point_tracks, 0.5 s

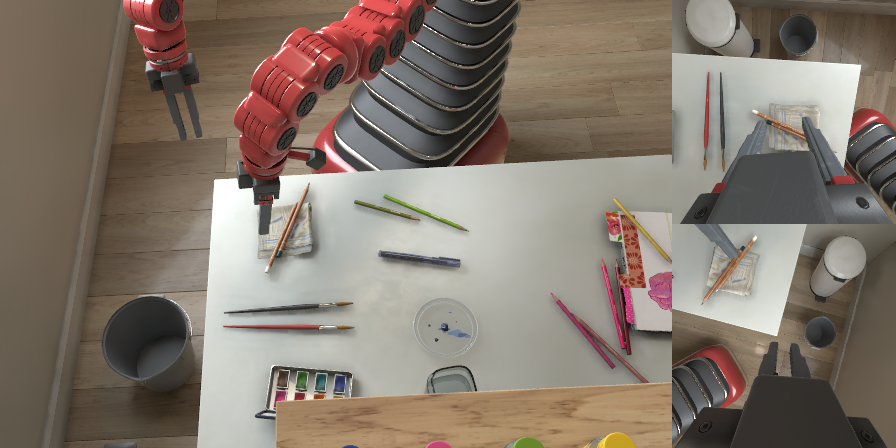R -261 -166 1242, 11 76 64, -98 20 -7, 16. L -127 -18 1186, -12 54 84, -19 -84 51, 50. Camera 1110, -5 -50 -86
0: (171.4, 70.0, 1.165)
1: (199.1, 128.4, 1.243)
2: (179.0, 132.3, 1.240)
10: (262.9, 170.3, 1.086)
11: (257.7, 195.6, 1.204)
12: (263.2, 229.6, 1.168)

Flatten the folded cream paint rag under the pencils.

0: (171.4, 70.1, 1.165)
1: (199.0, 128.5, 1.243)
2: (179.0, 132.4, 1.241)
10: (264.0, 167.8, 1.069)
11: (258.9, 192.7, 1.188)
12: (264.4, 227.4, 1.153)
